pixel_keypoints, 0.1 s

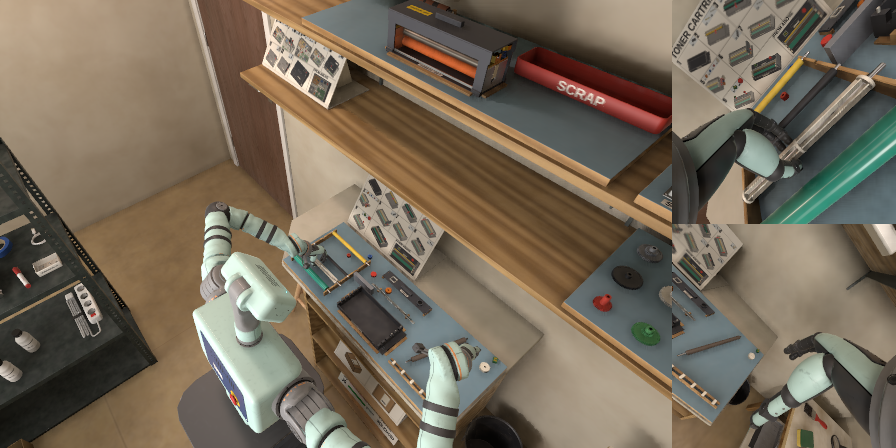R 305 354 1059, 2 67 74, 78 -48 41, 81, tips 13 -10 103, 18 89 104, 3 90 105. L -69 156 1718, 3 67 74, -78 48 -40, 23, tips 13 -21 104, 18 -57 105, 4 -57 105. Base. Camera 1418, -3 -67 -74

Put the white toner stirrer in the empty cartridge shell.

R630676500t500500500 L480528500479559501485553499t500498500i500505500m500505500 B500500500
